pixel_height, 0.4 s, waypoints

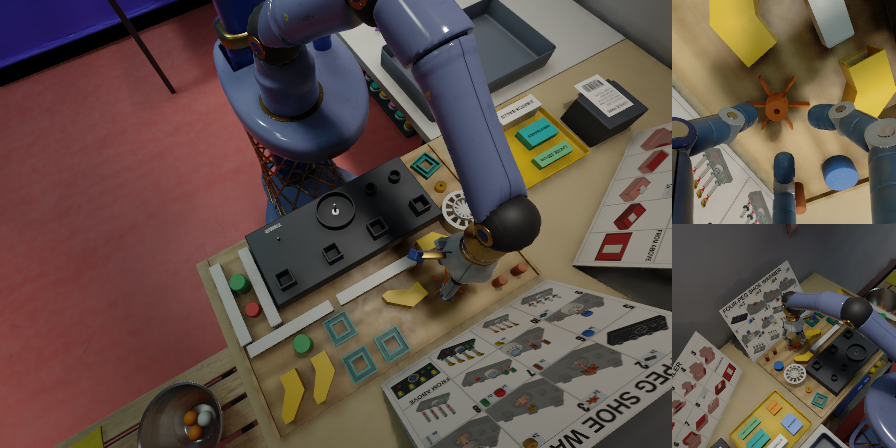R 189 640 166, 0 100 1, 51 -1 86, 43, tips 0 -31 147, 25 15 146, -25 15 146. Base. Camera 726, -6 92 40, 100 6 0

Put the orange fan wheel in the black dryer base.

R454277065499500499503t500500500i502501501m498501501 B501500500
